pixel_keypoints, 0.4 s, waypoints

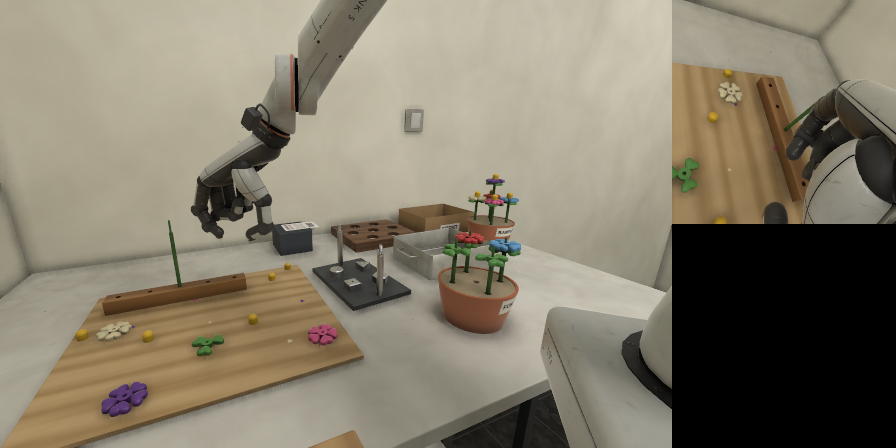R -188 26 579, 3 96 27, -95 -6 32, 31, tips 22 30 158, 23 103 160, 9 62 105, -14 57 94, -30 56 84. Base. Camera 365, -1 -96 -27

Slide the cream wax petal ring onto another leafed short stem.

R313469490334566485314559498m500500500r500500499l501500500 B500500500
